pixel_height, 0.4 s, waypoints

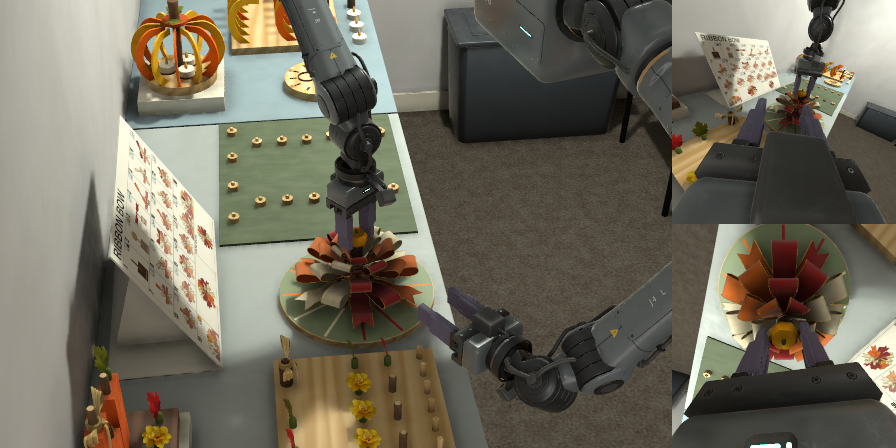R 15 1123 1462, 0 100 0, -71 0 -71, 44. L 137 1034 1169, -62 1 78, 78 1 62, 49. Base. Camera 1255, -1 60 80, 100 2 0

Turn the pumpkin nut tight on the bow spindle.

R355234132500403499500 L440305221500500500500 B500500500
